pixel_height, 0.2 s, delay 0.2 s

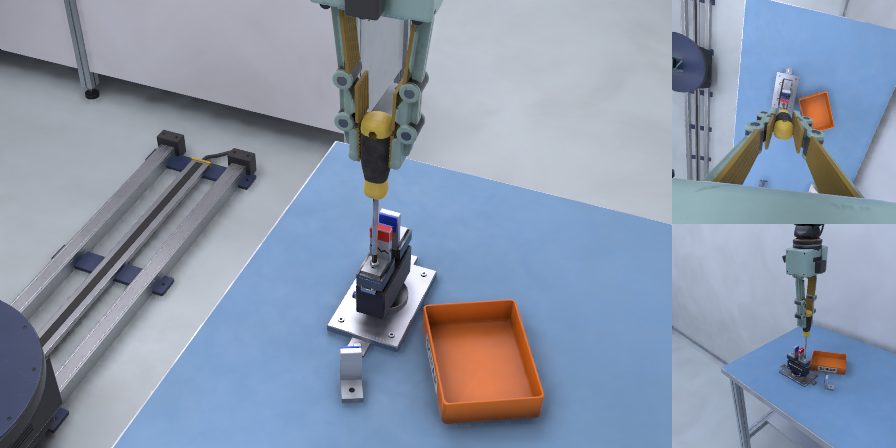R 39 613 849, 0 100 0, 94 0 -35, 30. Camera 881, -1 65 76, 100 1 0

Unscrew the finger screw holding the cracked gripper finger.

R375138264500424501470
